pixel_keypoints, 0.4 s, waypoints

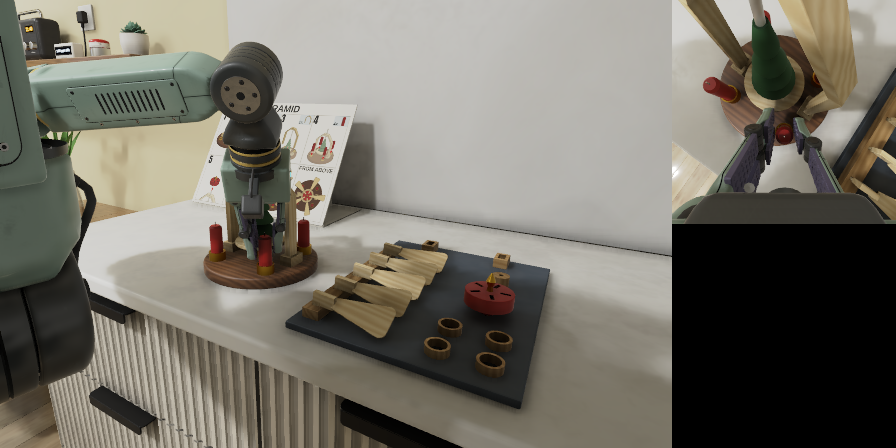R -107 25 613, -4 74 67, 100 0 7, 24. Base. Camera 268, 2 -96 -28

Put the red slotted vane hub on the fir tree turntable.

R422422495405521494452520497 B500500500
